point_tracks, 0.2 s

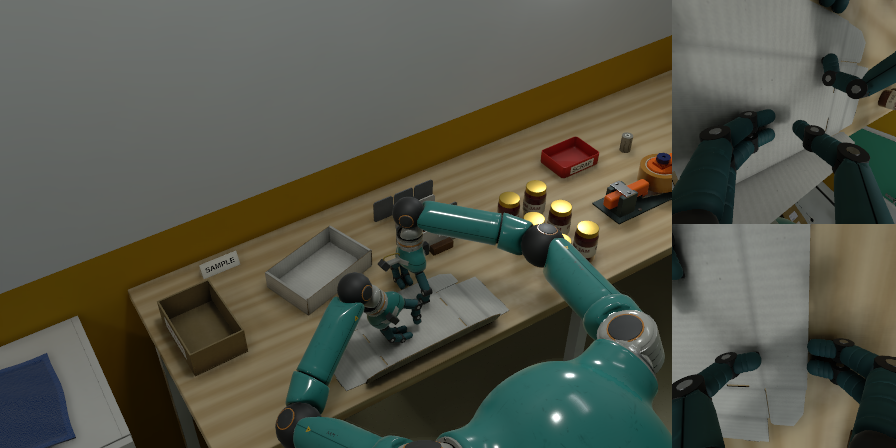R 184 166 1996, 10 81 58, -48 -47 74, 44, tips 0 -31 129, 12 30 131, -12 30 131. L 168 229 1890, 55 40 73, 68 -73 -11, 18, tips 0 18 146, 12 -17 147, -12 -17 147. Camera 1444, -6 -75 -65
0: (409.8, 252.6, 1.927)
1: (419.4, 299.6, 1.973)
2: (404.8, 285.4, 2.020)
3: (0.000, -0.031, 0.129)
4: (0.012, 0.030, 0.131)
5: (-0.012, 0.030, 0.131)
10: (382.2, 307.1, 1.802)
11: (415.1, 318.5, 1.887)
12: (403.5, 330.6, 1.892)
13: (0.000, 0.018, 0.146)
14: (0.012, -0.017, 0.147)
15: (-0.012, -0.017, 0.147)

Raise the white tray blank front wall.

0: (410.6, 253.7, 1.926)
1: (420.2, 300.9, 1.971)
2: (405.6, 286.6, 2.018)
10: (381.5, 312.7, 1.814)
11: (418.0, 320.5, 1.898)
12: (398.8, 340.6, 1.904)
14: (0.012, -0.042, 0.151)
15: (-0.012, -0.043, 0.151)
